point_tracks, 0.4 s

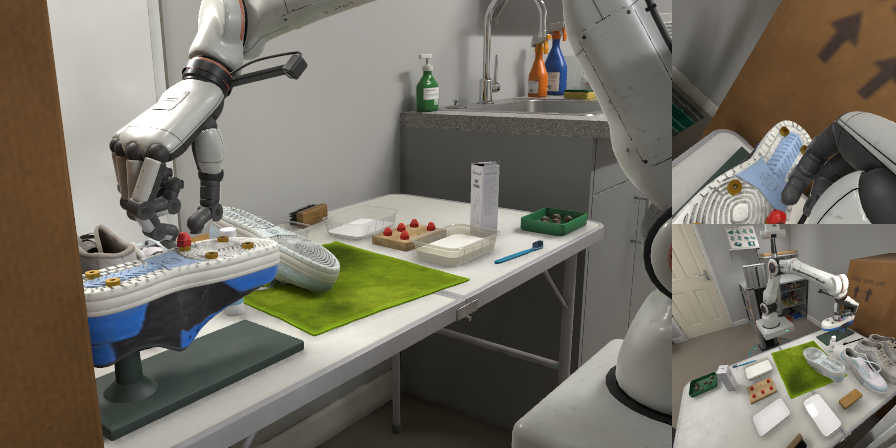R -189 17 803, 1 97 23, -55 20 -81, 9, tips 24 45 154, 25 88 156, 9 62 105, -14 57 94, -30 56 84. Base. Camera 1072, -3 -97 -24
0: (174.3, 138.8, 0.776)
1: (189.4, 234.7, 0.815)
2: (171.8, 239.8, 0.792)
3: (0.024, 0.045, 0.154)
4: (0.025, 0.088, 0.156)
5: (0.009, 0.062, 0.105)
6: (-0.014, 0.057, 0.094)
7: (-0.030, 0.056, 0.084)
base: (0.000, 0.000, 0.000)

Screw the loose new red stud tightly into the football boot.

0: (171.2, 143.9, 0.776)
1: (182.2, 239.7, 0.816)
2: (178.5, 245.4, 0.788)
4: (0.025, 0.089, 0.156)
6: (-0.014, 0.058, 0.093)
